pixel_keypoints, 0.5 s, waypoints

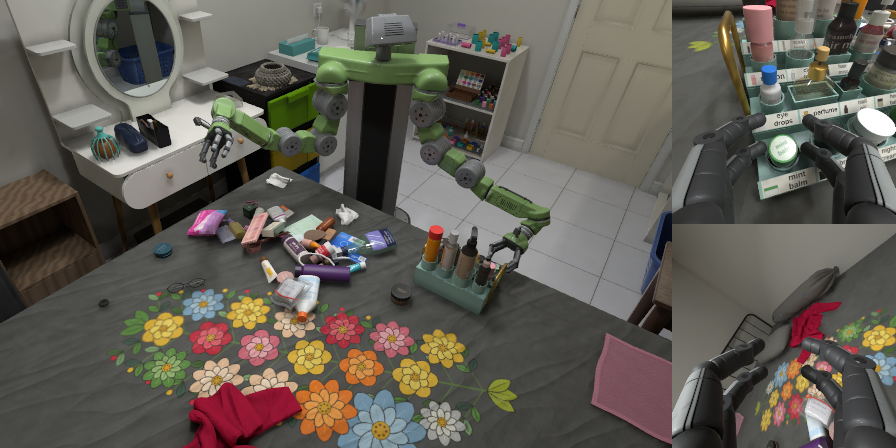R -385 -212 1383, 6 75 -66, -67 52 53, 40, tips 18 -28 147, 18 28 146, -18 28 147, -18 -28 147. L 601 151 1644, -69 71 -13, -62 -50 60, 40, tips 18 28 146, 18 -28 147, -18 -28 147, -18 28 147. Base. Camera 1163, 3 -79 -62

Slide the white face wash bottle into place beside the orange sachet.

R383364500384389498372408502t500500500i500500500m500500500r500500500 L689504501661530503678545499t500500501i500500500m500500500r500500500 B500500500
